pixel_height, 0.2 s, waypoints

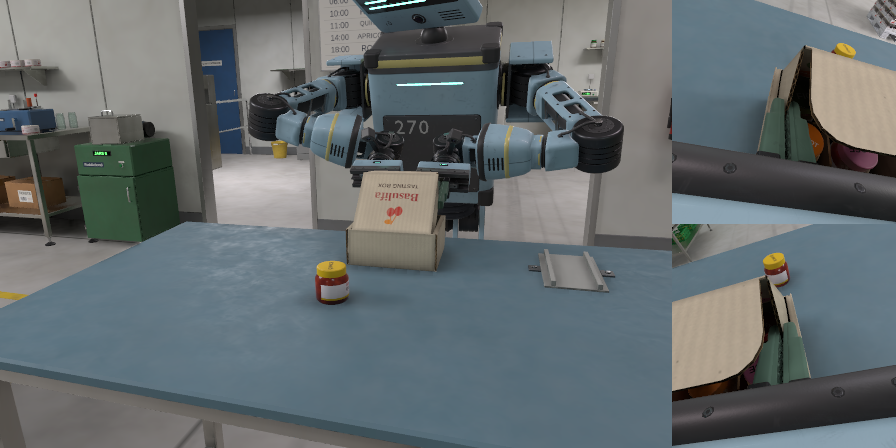R 57 244 1042, -30 36 -88, -94 2 33, 2. L 198 247 1001, -29 35 -89, -95 -3 30, 2. Base. Camera 355, -1 28 96, 100 3 0

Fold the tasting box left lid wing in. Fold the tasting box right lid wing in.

R367201101495500503498 L436204101494501502513
